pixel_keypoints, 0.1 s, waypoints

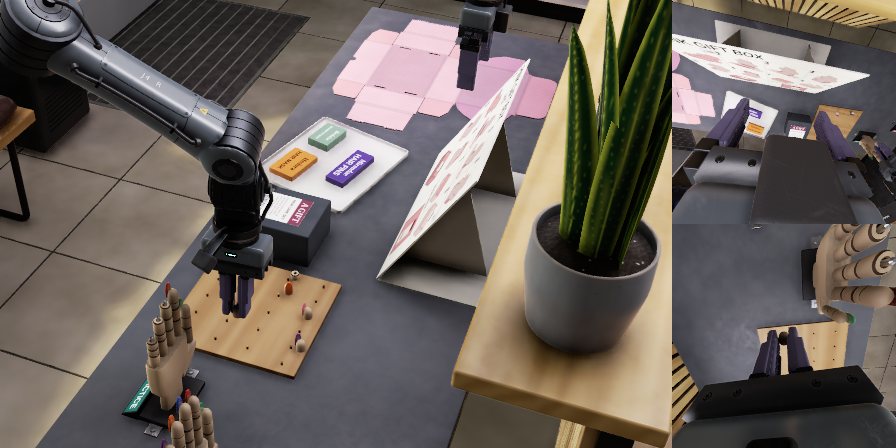R -149 122 1423, -6 84 53, -96 -19 19, 15. L 229 -261 1575, -3 78 63, -35 58 -73, 94. Base. Camera 1163, 3 -77 -63

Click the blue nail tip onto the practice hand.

R378494475385598477372595475 B500499500
